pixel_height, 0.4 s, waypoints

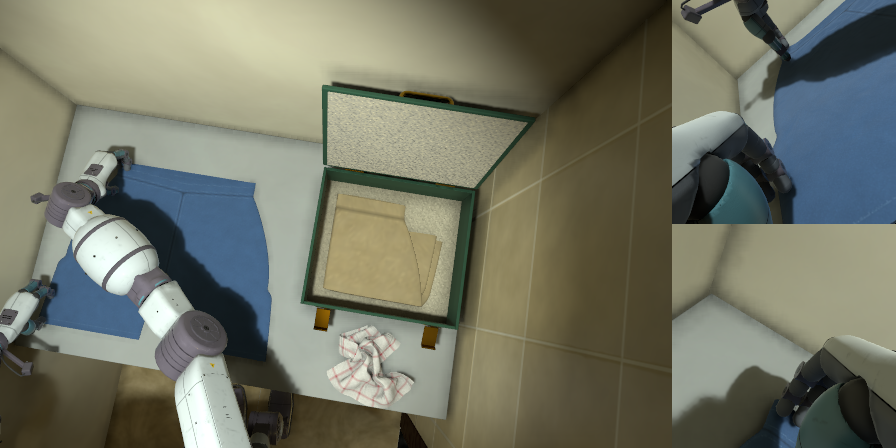R -614 1294 333, 0 100 2, 23 -2 97, 47, tips 21 24 153, 30 92 154, 6 92 154. L -786 1292 -26, -12 99 5, -15 3 -99, 48, tips 21 -24 153, 30 -92 155, 6 -92 154. Base. Camera 1330, 0 99 15, 100 0 0

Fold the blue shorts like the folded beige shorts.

R117175032501500500499t500500500i500500500m500500500 L042306034501500497499t500500500i500500500 B500500500
